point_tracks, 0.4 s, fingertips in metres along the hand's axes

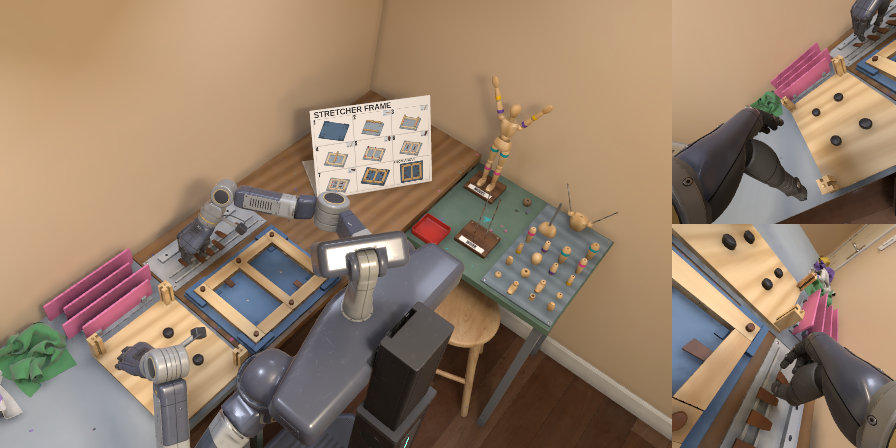R -411 99 1880, -20 54 82, -65 56 -52, 13, tips 15 27 125, 15 67 126, 7 43 74, -10 40 66, -21 39 59. L -424 341 1469, -9 65 76, 76 53 -37, 96, tips 15 12 123, 21 -106 124, 4 -106 125, -13 -107 122, -28 -104 102. Base. Camera 1571, 9 -65 -76
0: (195.3, 235.2, 1.782)
1: (198.9, 253.4, 1.889)
2: (190.3, 260.1, 1.872)
3 thumb: (0.015, 0.027, 0.125)
4 index: (0.015, 0.067, 0.126)
5 middle: (0.007, 0.043, 0.074)
6 ring: (-0.010, 0.040, 0.066)
7 little: (-0.021, 0.039, 0.059)
10: (142.2, 345.6, 1.378)
11: (166.5, 388.0, 1.447)
12: (133.3, 356.7, 1.490)
13 thumb: (0.015, 0.012, 0.123)
14 index: (0.021, -0.106, 0.124)
15 middle: (0.004, -0.106, 0.125)
16 ring: (-0.013, -0.107, 0.122)
17 little: (-0.028, -0.104, 0.102)
base: (0.000, 0.000, 0.000)

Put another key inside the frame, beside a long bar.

0: (183.5, 233.8, 1.802)
1: (186.6, 252.0, 1.909)
2: (177.9, 258.4, 1.891)
4 index: (0.015, 0.067, 0.125)
10: (141.9, 345.8, 1.378)
11: (166.2, 388.2, 1.447)
12: (133.0, 356.9, 1.490)
